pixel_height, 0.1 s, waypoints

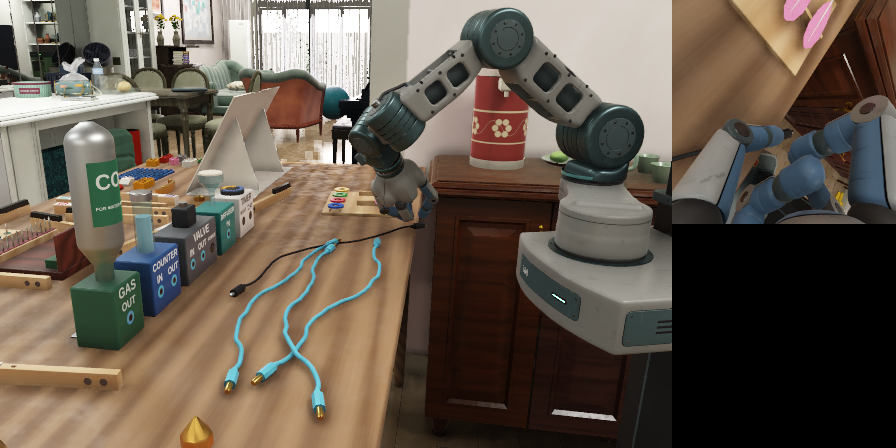R 166 342 1198, 38 75 55, 93 -29 -24, 15, tips 0 -14 157, 21 0 125, 0 20 157, 23 0 99. Base. Camera 380, 0 29 96, 100 0 0

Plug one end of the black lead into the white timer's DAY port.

R407207052459511514499t500500500i500500500m500500500r500500499
